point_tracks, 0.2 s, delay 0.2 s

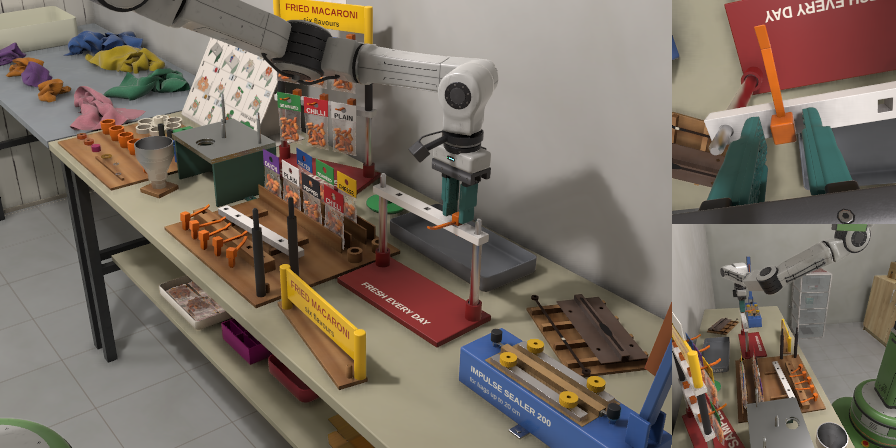R 216 -22 1498, 1 89 45, -61 -35 71, 30. Base. Camera 882, -2 -89 -46
0: (461.0, 147.2, 1.444)
1: (467.4, 215.3, 1.481)
2: (447.4, 205.8, 1.516)
base: (0.000, 0.000, 0.000)

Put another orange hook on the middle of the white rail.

0: (441.0, 126.2, 1.444)
1: (447.8, 194.9, 1.481)
2: (428.1, 185.8, 1.516)
